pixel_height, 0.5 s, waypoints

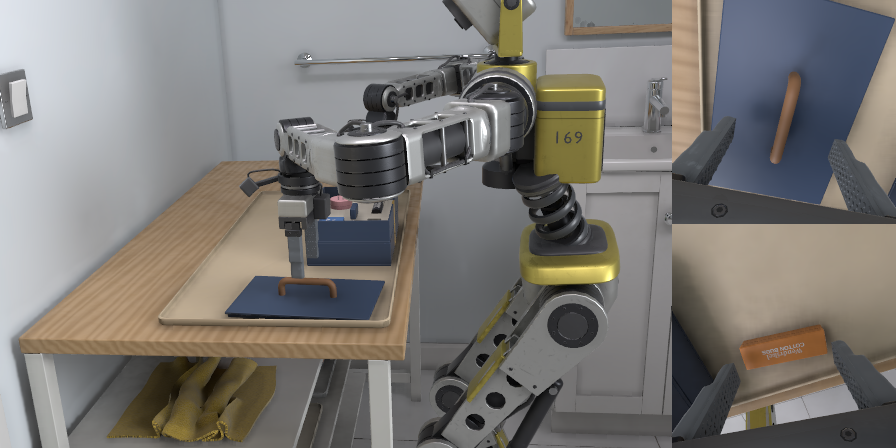R 84 476 1693, 0 100 0, 26 0 97, 82. L -74 456 1212, 0 100 0, 22 0 98, 83. Base. Camera 534, -2 31 95, 100 5 0

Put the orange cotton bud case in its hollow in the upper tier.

R382193048500500500515 B500500500
